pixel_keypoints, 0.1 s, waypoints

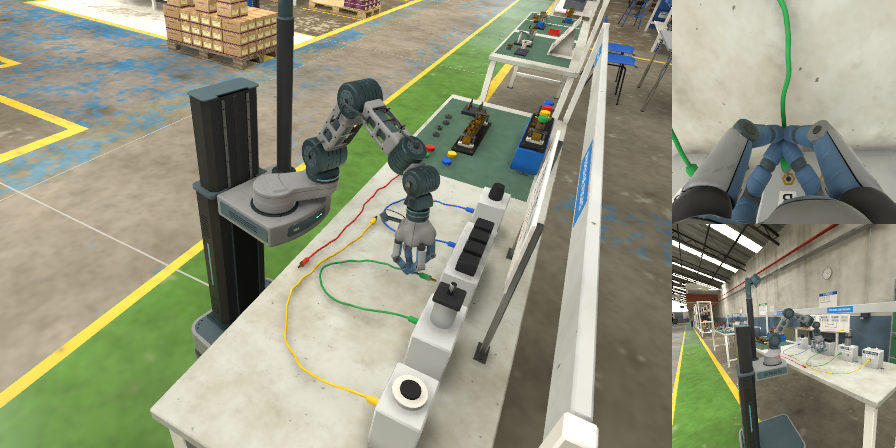R 210 123 1198, -1 88 47, 98 -9 17, 0, tips 0 -12 157, 11 0 157, 0 6 149, -9 0 150. Base. Camera 866, 8 -80 -60

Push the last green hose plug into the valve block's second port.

R581509498574567498581566498t500540466i448500442m500465464r538500463 B500500500
